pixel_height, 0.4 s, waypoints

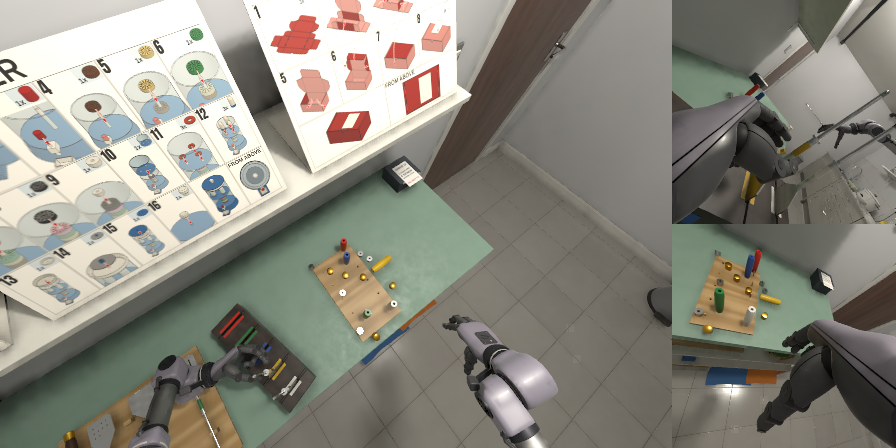R 331 779 9, 2 98 -20, -14 21 97, 96, tips 15 -12 123, 26 105 124, 5 106 125, -16 106 122, -40 102 103. L -211 835 -46, 95 -1 -30, -30 2 -95, 27, tips 15 -26 124, 22 -68 125, 5 -67 126, -11 -40 66, -27 -38 59. Base. Camera 992, 0 90 44, 100 0 0

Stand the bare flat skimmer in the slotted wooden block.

R457346214 L260367157t501501500i500500500m500500499r500500500l500500500 B483530500
